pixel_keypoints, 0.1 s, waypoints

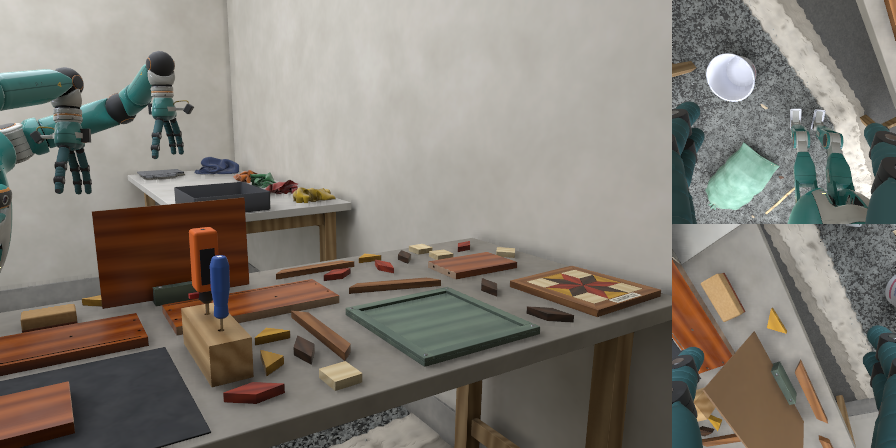R -603 -83 1252, 3 100 5, -11 -5 99, 126, tips 0 -75 146, 12 74 147, -12 74 147. L -475 -204 1538, 1 98 20, -12 20 -97, 126, tips 0 75 145, 12 -74 147, -12 -74 147. Base. Camera 432, -1 -98 -21

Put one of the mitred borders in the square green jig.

R237364507229441506250444505 L328325500320394500341388500
